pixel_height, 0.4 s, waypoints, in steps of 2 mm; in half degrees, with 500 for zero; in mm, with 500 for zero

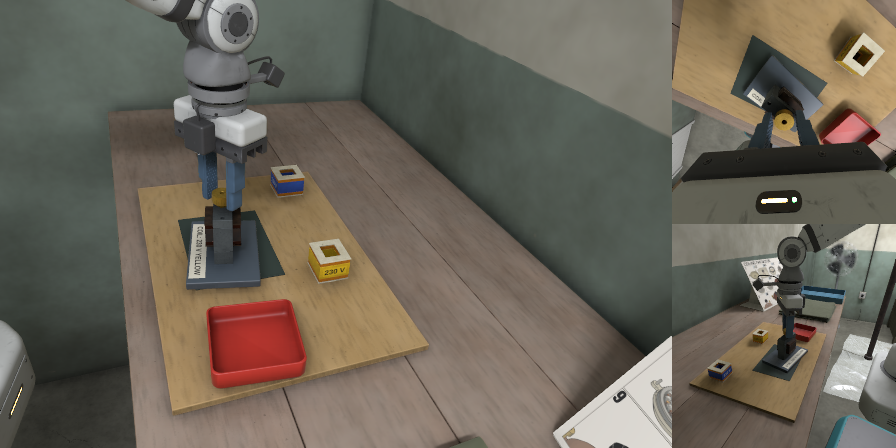R -115 352 571, 0 100 0, 84 0 -54, 33. Camera 1305, 6 56 83, 99 -10 0

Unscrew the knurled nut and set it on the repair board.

R221193477500500500467
